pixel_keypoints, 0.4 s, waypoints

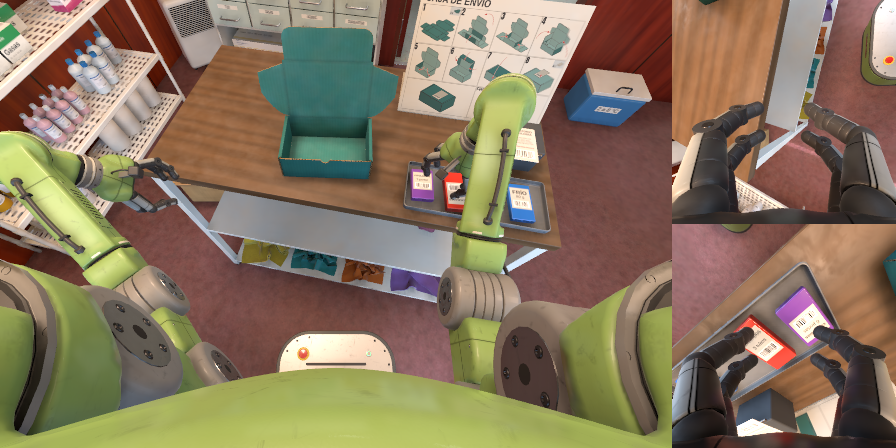R 263 -108 675, 1 30 95, -69 -69 23, 65, tips 19 -41 147, 18 41 147, -18 40 147, -18 -41 147. L -403 -83 672, 37 8 92, 0 100 -8, 44, tips 19 29 146, 18 -30 147, -18 -30 146, -18 29 146. Base. Head 0 63. Camera 638, 0 -45 -89

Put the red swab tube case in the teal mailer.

R648384516644434519605423502t500500500i500500500m500500500r500500500 L276429499331463500332429499t500500500i500500500m500500500r500501500 B500500500 E501499
